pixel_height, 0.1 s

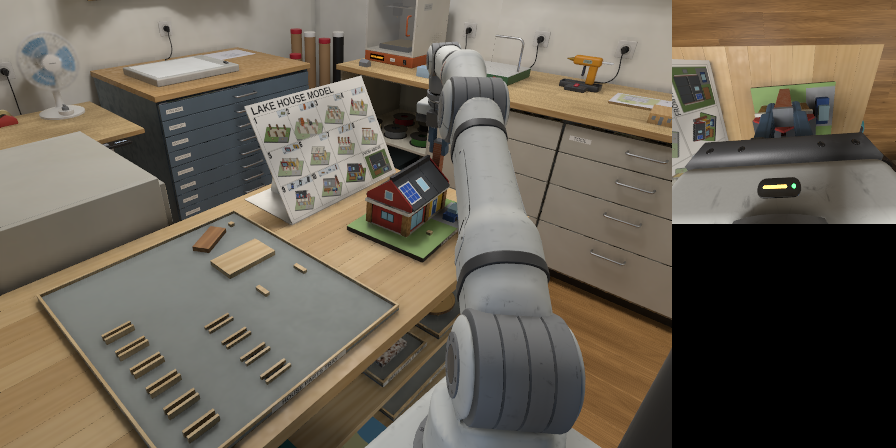R 263 434 1082, 9 99 10, 78 0 -63, 23. Base. Camera 585, 0 52 85, 100 -1 0

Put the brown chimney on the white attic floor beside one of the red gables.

R436153136500500500477 B500500500
